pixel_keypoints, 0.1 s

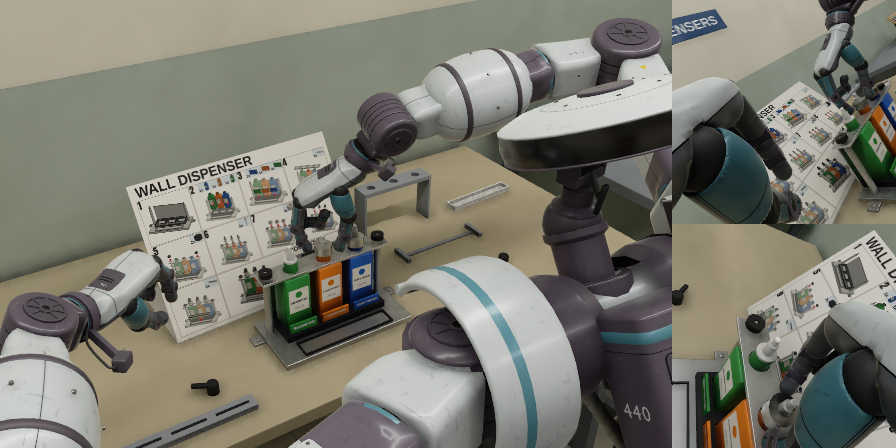R -24 34 1297, 3 85 53, -100 0 6, 21, tips 21 29 153, 23 87 155, 9 54 92. L -259 122 1073, 20 40 89, -26 90 -35, 4, tips 21 -41 153, 24 -76 155, 8 -54 93. Base. Camera 1671, -2 -85 -52

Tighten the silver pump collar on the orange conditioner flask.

R483439501498522504473528495t500500500i500500500m500500500 L291580500324633499331606501t500499500i500500500m500500500 B500500500
